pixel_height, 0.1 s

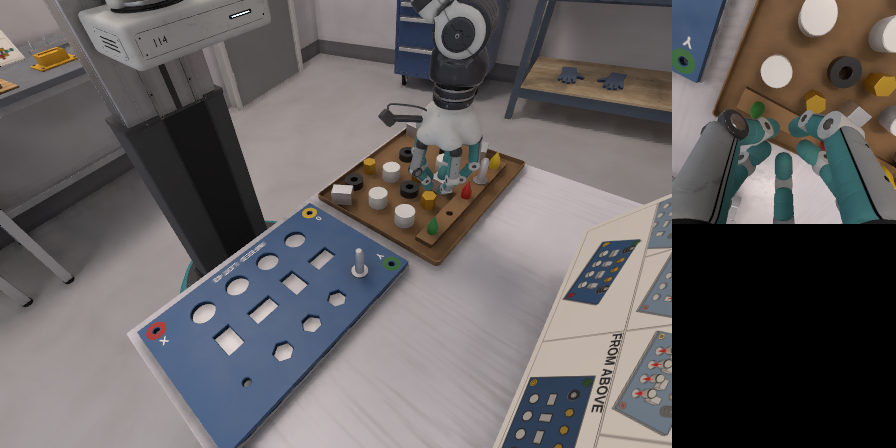R 154 401 493, -1 100 0, 92 1 39, 25, tips 0 -21 146, 20 -7 146, 12 17 147, -12 16 146, -20 -7 146. Camera 513, -6 71 70, 100 8 0

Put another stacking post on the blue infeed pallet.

R457165112501504499501t500500500i500500500m500500500r500500500l500500500
